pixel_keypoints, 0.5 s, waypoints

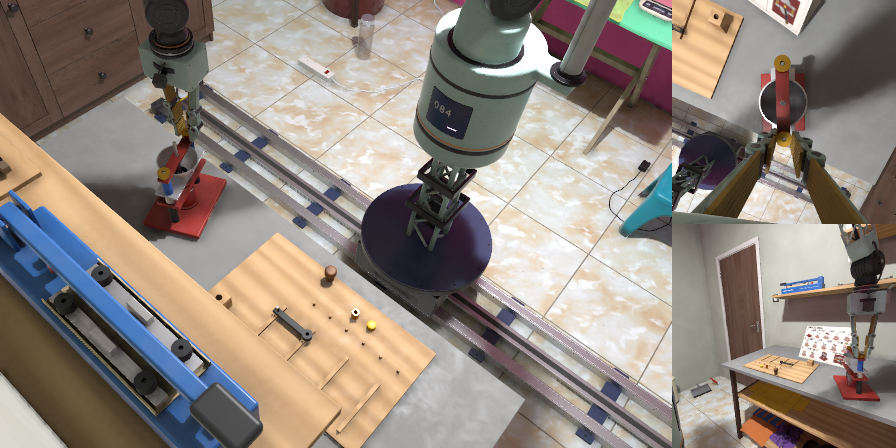R -361 -232 1440, -7 59 80, -91 -37 19, 27. Camera 1262, 7 -59 -80

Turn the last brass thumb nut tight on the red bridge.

R344297500352363496350348504
